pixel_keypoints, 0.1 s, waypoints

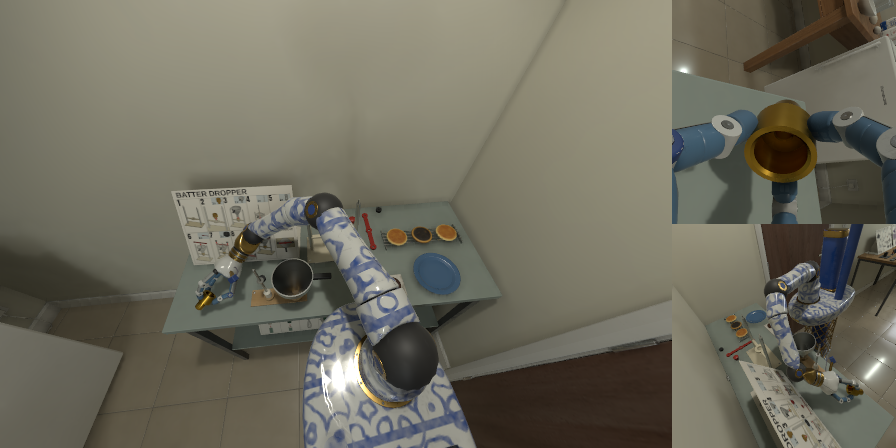R -420 236 736, -57 82 -9, -81 -58 -8, 37, tips 0 -27 145, 22 13 145, -23 14 146. Base. Camera 805, 0 -63 -78

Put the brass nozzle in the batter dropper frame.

R402535455389587469377577474t500520491i477486487m526483485 B500500500
